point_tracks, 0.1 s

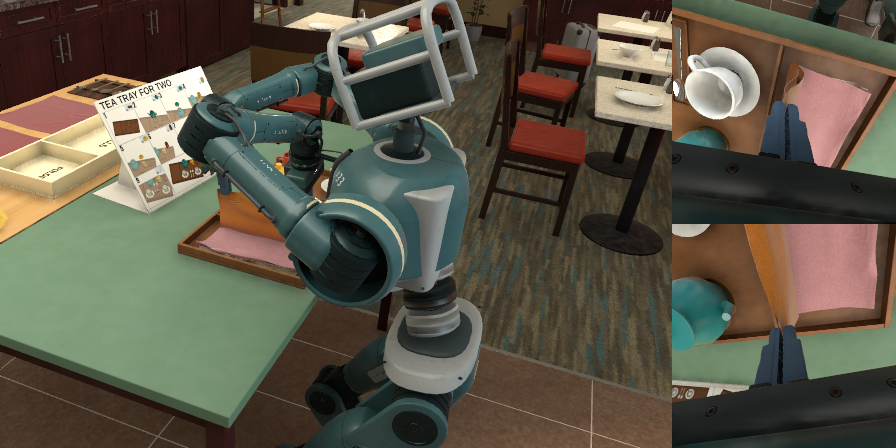R -262 -84 1494, -2 77 64, -34 59 -73, 2. L -68 -37 1442, -1 77 63, -35 59 -73, 2. Base. Camera 810, 8 -87 -49
0: (219.9, 144.6, 1.417)
1: (227.0, 185.0, 1.501)
2: (222.7, 190.1, 1.486)
10: (304.2, 163.0, 1.366)
11: (303.6, 209.4, 1.434)
12: (307.2, 203.9, 1.450)
base: (0.000, 0.000, 0.000)

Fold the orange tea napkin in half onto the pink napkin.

0: (216.5, 151.2, 1.408)
1: (224.4, 190.7, 1.494)
2: (220.4, 195.7, 1.480)
10: (300.7, 169.8, 1.357)
11: (300.8, 215.5, 1.428)
12: (304.7, 209.3, 1.444)
